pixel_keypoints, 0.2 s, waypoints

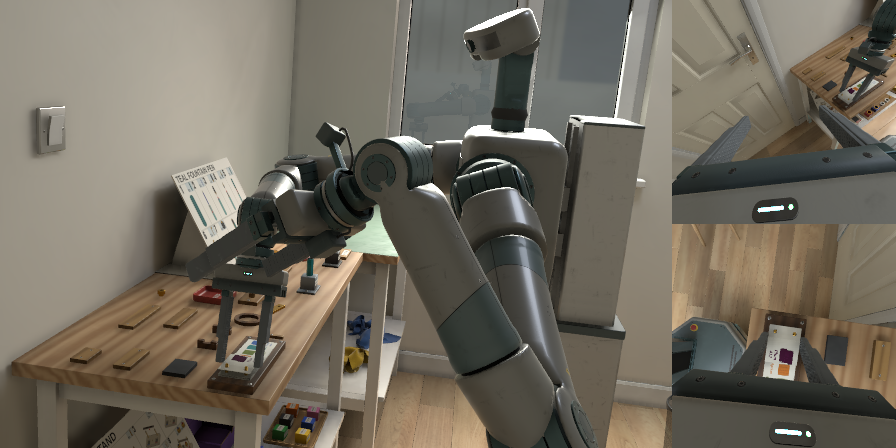R -174 242 1290, -13 98 -13, -98 -10 17, 60. L -127 56 916, -73 45 51, 58 2 81, 128. Base. Camera 1349, 7 -97 -22

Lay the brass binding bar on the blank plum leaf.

R414601500424704500385695499 L467501500438561500358566500 B500500500
